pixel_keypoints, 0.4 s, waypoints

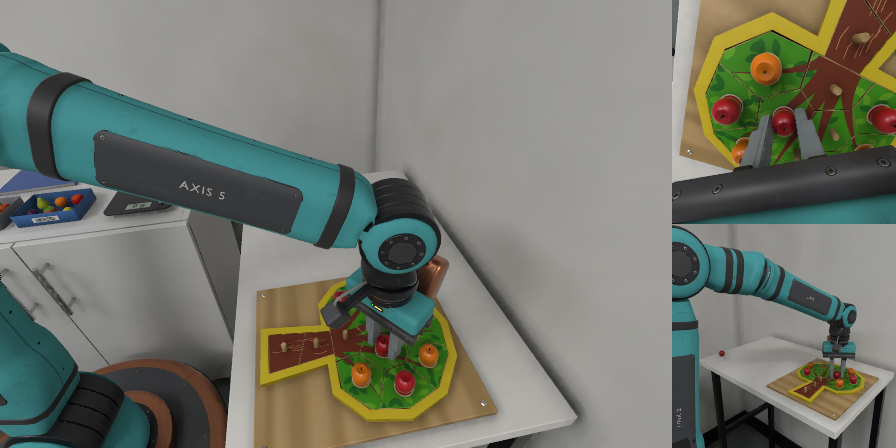R 73 180 499, 4 80 60, -73 -39 56, 26. Base. Camera 483, -4 -80 -60

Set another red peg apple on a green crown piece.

R552596499564694490531659507 B500500500
